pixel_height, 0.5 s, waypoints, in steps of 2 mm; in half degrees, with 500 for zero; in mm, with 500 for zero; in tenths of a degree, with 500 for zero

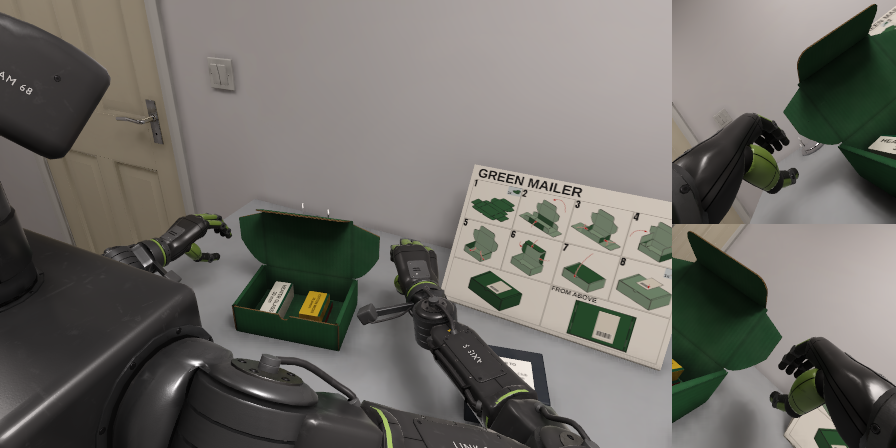R 116 545 759, -6 67 74, -4 -74 67, 36, tips 15 22 124, 21 72 126, 4 72 125, -12 73 122, -27 75 109. L -260 549 868, 43 68 60, -40 73 -55, 36, tips 15 -21 125, 21 -73 125, 4 -72 125, -12 -73 122, -28 -74 110. Base. Camera 1488, -1 50 87, 100 1 0

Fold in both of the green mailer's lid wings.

R389263471500500500501t500500500i500500500m500500500r500500500l500500500 L231239471500500500501t500500500r500500500l500500500 B500500500
